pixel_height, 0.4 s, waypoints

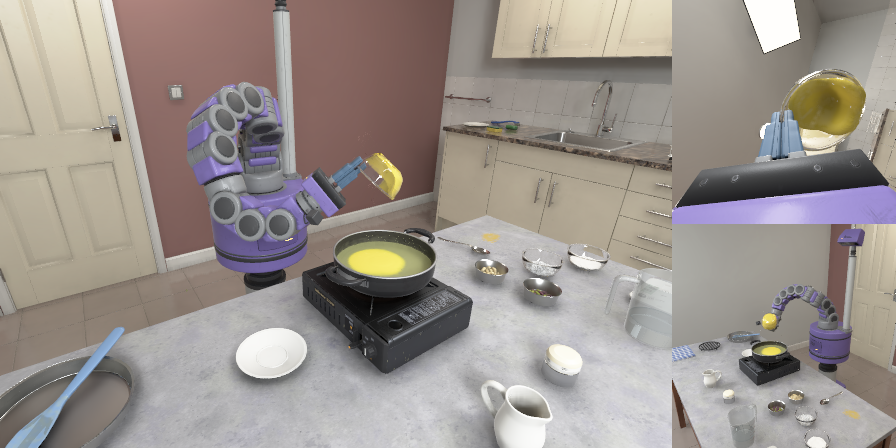R 50 201 790, 78 -63 5, 63 77 -9, 4. Base. Camera 583, 0 40 92, 100 0 0

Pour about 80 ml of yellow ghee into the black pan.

R360171367503500503496 B500500500
